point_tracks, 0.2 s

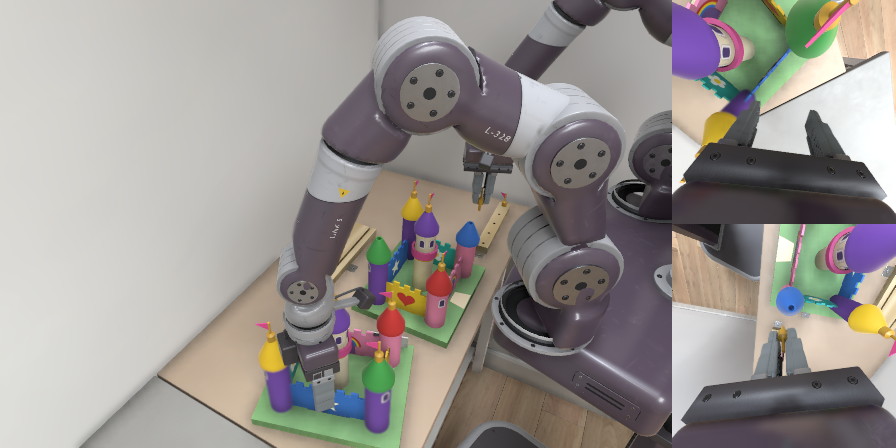R 317 -61 1021, 3 80 60, -99 -7 15, 12. L -29 241 711, 4 81 59, 34 54 -77, 64. Base. Camera 784, -3 -81 -59
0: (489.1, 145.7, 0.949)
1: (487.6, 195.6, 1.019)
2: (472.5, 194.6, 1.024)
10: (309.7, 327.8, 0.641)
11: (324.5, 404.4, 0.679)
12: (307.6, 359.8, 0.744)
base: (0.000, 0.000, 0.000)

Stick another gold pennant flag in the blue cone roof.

0: (484.0, 149.9, 0.942)
1: (479.8, 200.2, 1.010)
2: (470.3, 198.9, 1.015)
10: (309.8, 327.8, 0.640)
11: (324.6, 404.3, 0.679)
12: (307.7, 359.7, 0.744)
